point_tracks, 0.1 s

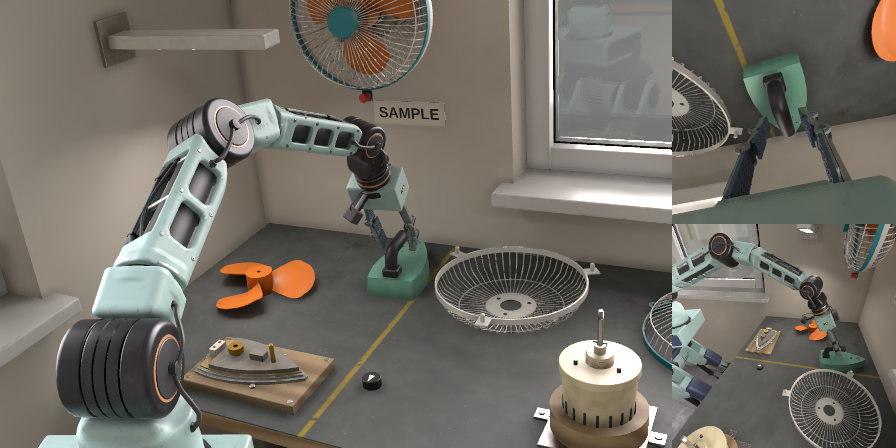R 119 28 1600, 28 62 74, -91 -7 40, 53. Camera 793, -11 -91 -41
0: (381.1, 198.3, 1.512)
1: (413.3, 238.9, 1.585)
2: (378.1, 236.1, 1.615)

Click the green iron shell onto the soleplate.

0: (381.2, 200.8, 1.513)
1: (413.3, 241.2, 1.587)
2: (378.2, 238.4, 1.617)
